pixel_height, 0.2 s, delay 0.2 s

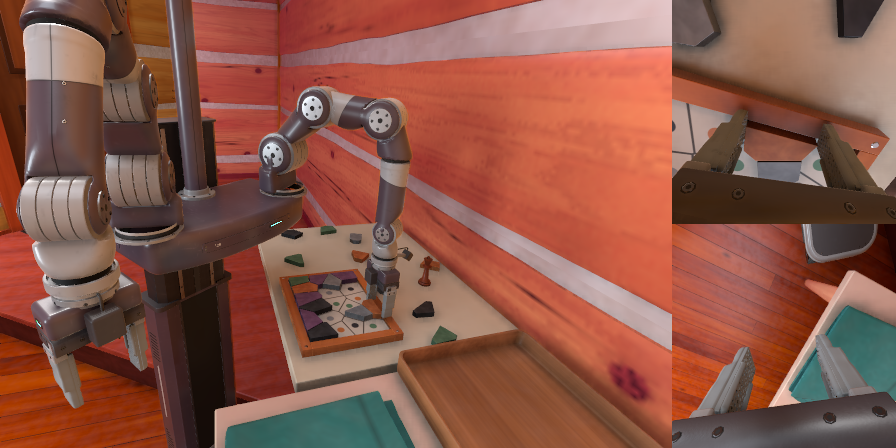R -269 363 349, -1 100 1, 60 0 80, 65. L 151 577 843, 0 100 0, 41 0 -91, 74. Base. Camera 614, 2 38 93, 100 -5 0

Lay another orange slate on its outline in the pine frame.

R106373251 L378303037500500500515 B500500500
